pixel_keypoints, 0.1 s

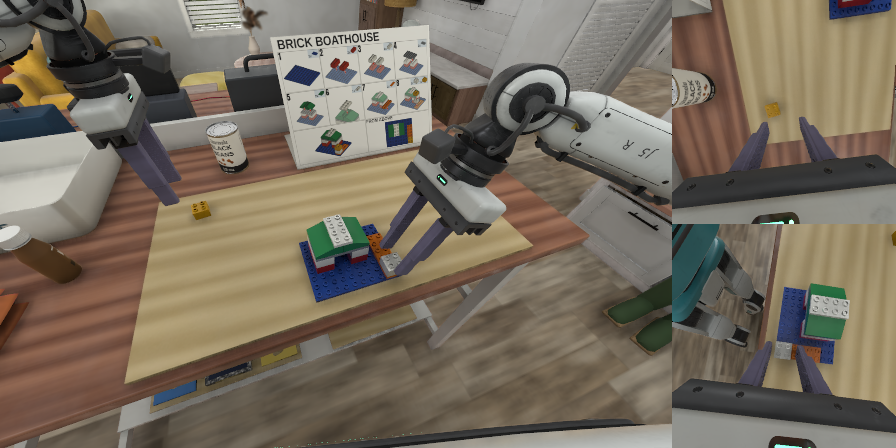R 101 52 416, -36 70 62, -32 -71 63, 44. L -303 -69 452, 3 66 75, 34 70 -63, 56. Base. Camera 404, 0 -66 -75

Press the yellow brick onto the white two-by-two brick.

R624431450582543463565498468 L293359537341463542341430529 B500500500
